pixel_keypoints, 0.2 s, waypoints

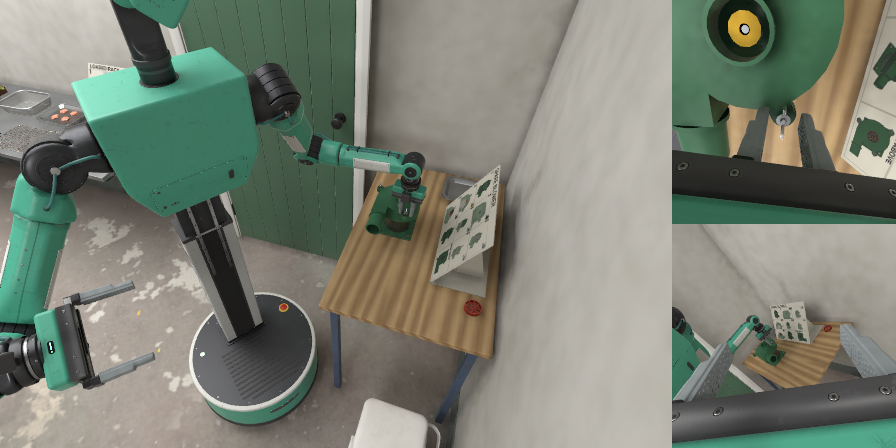R -316 154 606, 87 -28 41, 42 86 -29, 110. L 260 -47 1423, 2 71 71, 90 30 -32, 30. Base. Camera 1151, -2 -70 -72

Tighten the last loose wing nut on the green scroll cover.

R211692500289588500311703500 L572443501575484500562478501 B500500500
